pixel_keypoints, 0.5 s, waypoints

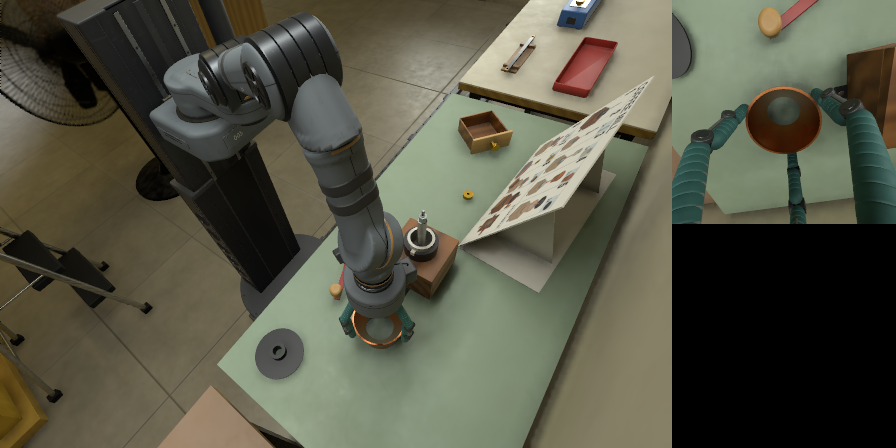R 88 196 728, 14 58 80, 13 -81 57, 104. Base. Camera 759, -15 -59 -80

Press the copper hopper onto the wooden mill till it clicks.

R544515314545619336549532344
